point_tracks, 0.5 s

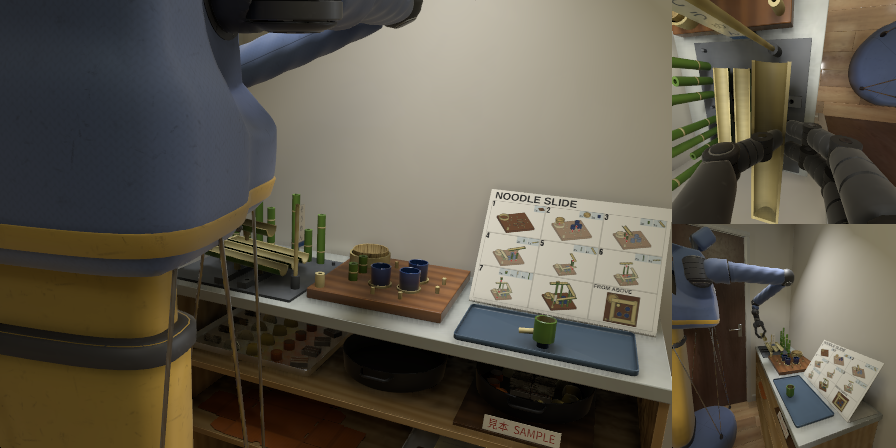R -251 -7 1465, 0 87 50, -44 45 -78, 0, tips 0 -12 176, 15 10 178, -15 10 178. Base. Camera 1341, 3 -97 -24
0: (229.9, 176.5, 1.406)
1: (236.5, 218.5, 1.473)
2: (232.0, 222.0, 1.457)
3: (0.000, -0.012, 0.176)
4: (0.015, 0.010, 0.178)
5: (-0.015, 0.010, 0.178)
base: (0.000, 0.000, 0.000)

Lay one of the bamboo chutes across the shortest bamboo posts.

0: (250.6, 132.2, 1.389)
1: (253.0, 176.7, 1.457)
2: (249.9, 180.0, 1.440)
3: (0.000, 0.002, 0.170)
4: (0.015, 0.001, 0.174)
5: (-0.015, -0.002, 0.173)
